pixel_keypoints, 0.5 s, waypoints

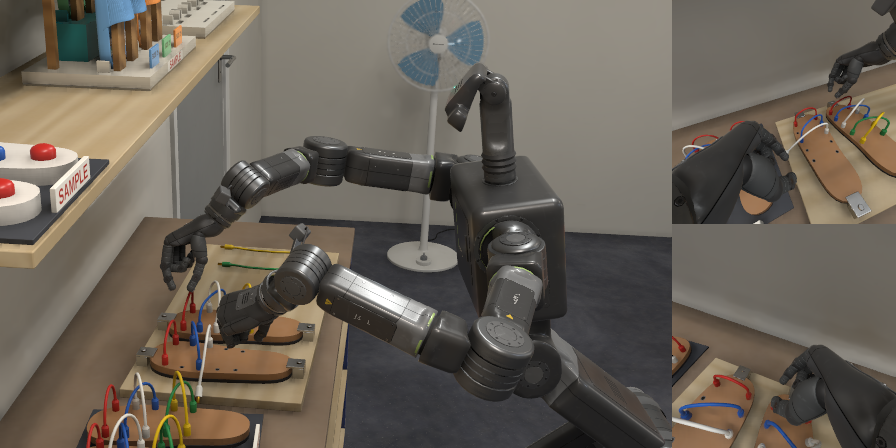R -289 113 1803, -7 100 -2, -99 -7 11, 10, tips 15 29 124, 15 65 125, 6 44 75, -10 40 66, -22 39 59. L -147 183 1591, 2 65 76, 99 7 -8, 9, tips 15 -29 124, 15 -64 126, 6 -43 74, -10 -40 66, -21 -39 59. Base. Camera 911, 3 -93 -37

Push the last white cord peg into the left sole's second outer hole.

R336472519338566513322564513t500500500i500500500m500500499r500500500l500500500 L396574519411661504390659503t500500500i500500500m500500499r500500500l500500500 B500500500
